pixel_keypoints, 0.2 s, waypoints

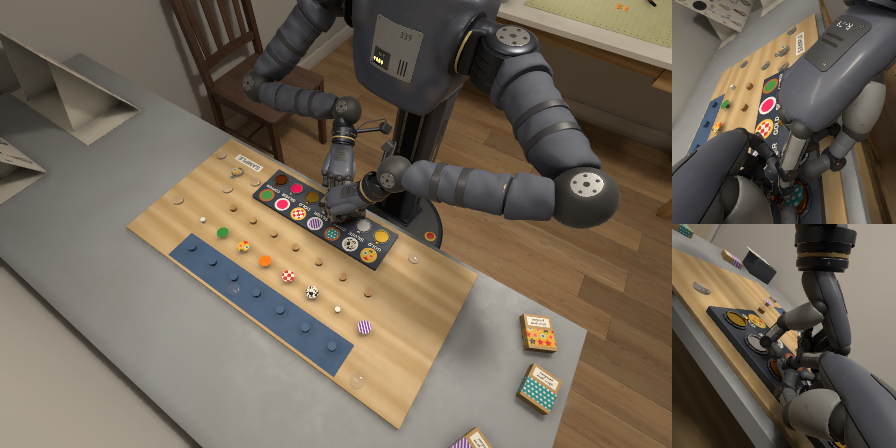R 17 -67 934, -6 80 60, -14 59 -79, 0, tips 33 78 94, 29 110 121, 5 41 64, -10 37 58, -22 37 55. L 17 -20 888, 0 54 84, 99 14 -9, 22, tips 17 -21 106, 17 -72 108, 6 -43 74, -9 -40 66, -21 -39 59. Base. Camera 1582, 1 -54 -84

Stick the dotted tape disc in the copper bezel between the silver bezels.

R509399499506457499505464500t500500500i500500500m500500501r500500501l501500501 L507441500512488500499485500t500499500i500500500m500500499r500500500l500500500 B500500500
